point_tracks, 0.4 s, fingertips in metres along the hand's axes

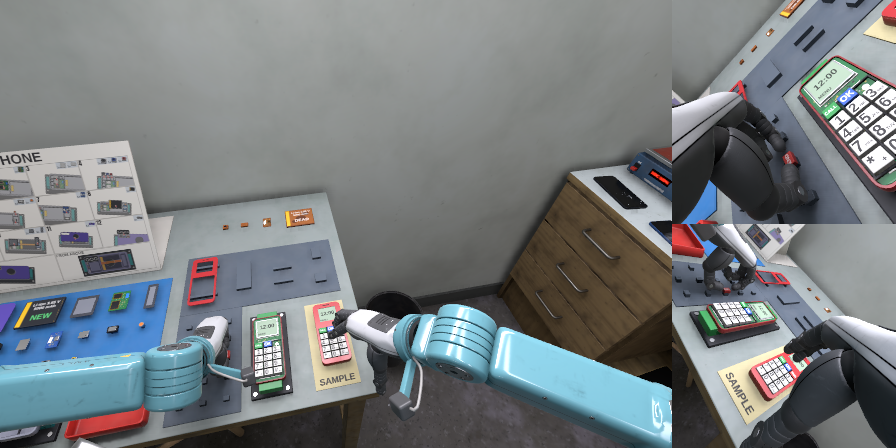R 34 225 549, -17 74 65, -63 -59 51, 96, tips 15 -12 123, 21 106 124, 4 106 125. L -212 253 629, -1 70 71, 19 70 -69, 9, tips 18 -30 107, 18 -64 108, 7 -44 74. Base. Camera 1455, 0 -71 -71
0: (372.9, 317.7, 0.471)
1: (379.7, 386.5, 0.519)
2: (333.7, 331.3, 0.578)
3 thumb: (0.015, -0.012, 0.123)
4 index: (0.021, 0.106, 0.124)
5 middle: (0.004, 0.106, 0.125)
10: (207.5, 324.5, 0.543)
11: (224.2, 361.9, 0.619)
12: (224.8, 347.3, 0.639)
13 thumb: (0.018, -0.030, 0.107)
14 index: (0.018, -0.064, 0.108)
15 middle: (0.007, -0.044, 0.074)
base: (0.000, 0.000, 0.000)

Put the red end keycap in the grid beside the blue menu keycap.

0: (373.0, 317.8, 0.471)
1: (379.8, 386.6, 0.519)
2: (333.8, 331.4, 0.578)
10: (207.8, 324.5, 0.543)
11: (224.5, 360.0, 0.622)
12: (225.0, 349.1, 0.636)
13 thumb: (0.018, -0.035, 0.107)
14 index: (0.018, -0.059, 0.108)
